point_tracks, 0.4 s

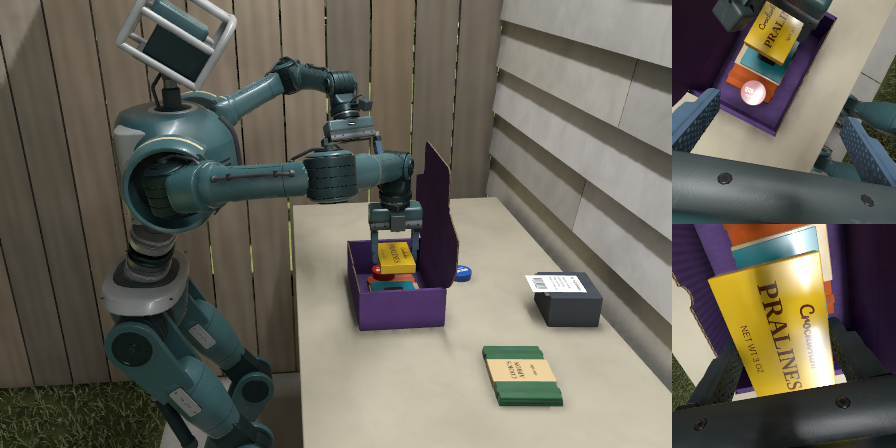R 129 71 1401, 2 92 38, 100 -4 5, 74. L 50 -123 1473, 20 98 -7, -93 16 -32, 110. Base. Camera 1547, -1 -92 -39
0: (394.2, 204.3, 1.355)
1: (372.3, 256.2, 1.399)
2: (414.5, 254.2, 1.404)
10: (346.1, 119.9, 1.482)
11: (330.1, 173.7, 1.452)
12: (381.9, 166.1, 1.493)
base: (0.000, 0.000, 0.000)

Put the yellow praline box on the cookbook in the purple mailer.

0: (394.1, 203.9, 1.361)
1: (373.8, 255.7, 1.405)
2: (413.4, 253.2, 1.411)
10: (346.0, 119.8, 1.482)
11: (330.0, 173.7, 1.452)
12: (381.8, 166.0, 1.493)
